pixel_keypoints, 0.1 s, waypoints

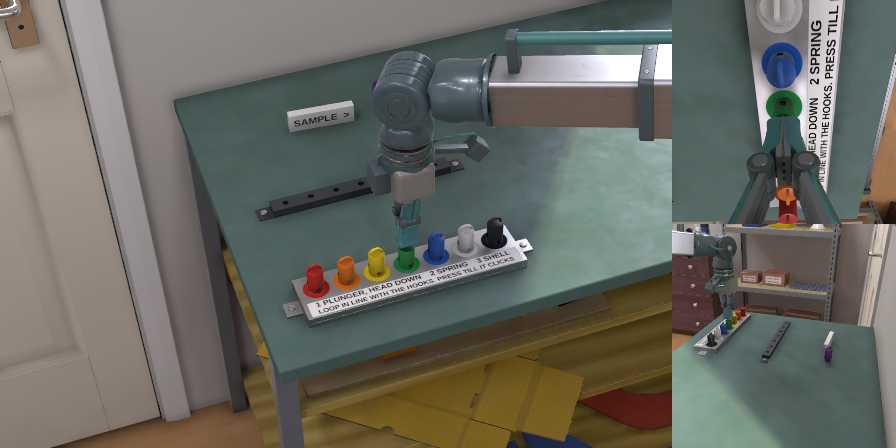R 92 13 1454, 5 74 67, 31 63 -71, 0. Base. Camera 1059, -5 -74 -67

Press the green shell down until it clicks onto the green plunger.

R569427511566522511573541509 B500500500
